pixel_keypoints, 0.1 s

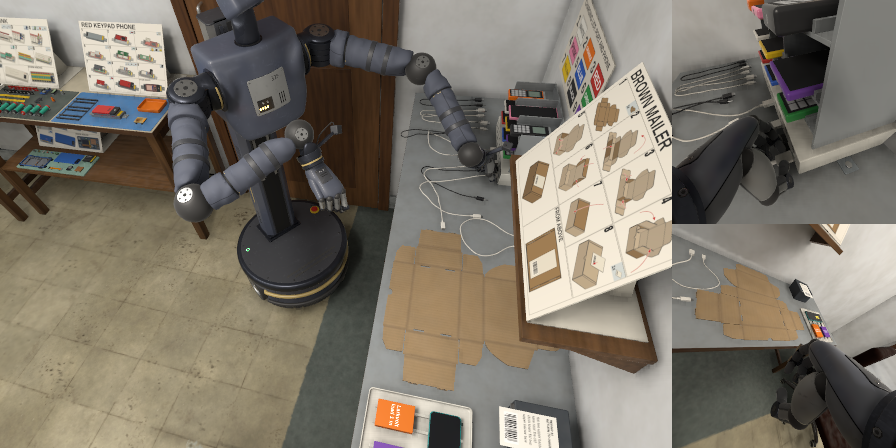R -4 -47 1121, 7 63 77, 60 59 -54, 12, tips 17 28 106, 17 66 108, 6 44 74, -10 40 66, -22 39 60. L 543 -164 1394, 53 64 55, -21 73 -65, 4, tips 15 -34 106, 19 -60 109, 7 -45 63, -10 -43 56, -22 -41 51. Base. Camera 1804, -6 -63 -77

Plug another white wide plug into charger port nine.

R495426500494467502502480498t500499500i500500500m500500499r500500500l501500499 L645390501656434499656424503t500503500i500497500m500500500r500500500l500500500 B500500500
